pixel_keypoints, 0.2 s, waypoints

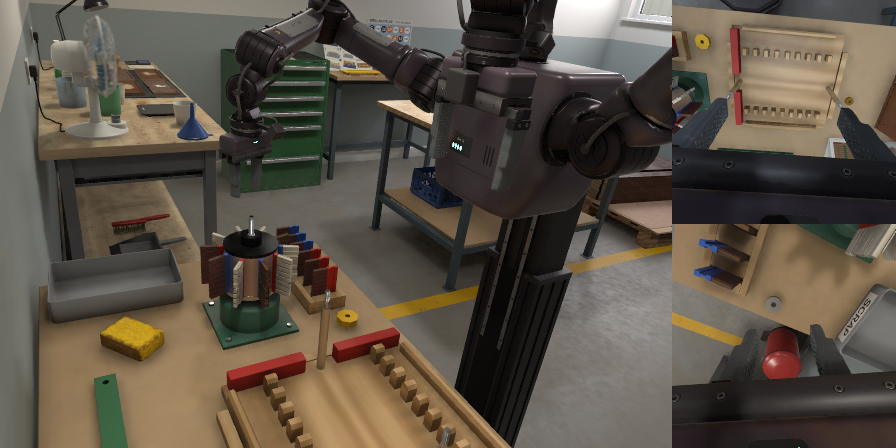R -195 -78 1080, -9 90 42, -55 31 -77, 50. L 165 -76 630, -9 90 43, 46 42 -79, 110. Base. Camera 609, 9 -90 -43

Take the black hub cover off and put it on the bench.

R411355442423435449397449440 L651261499667435499598385499 B500500500
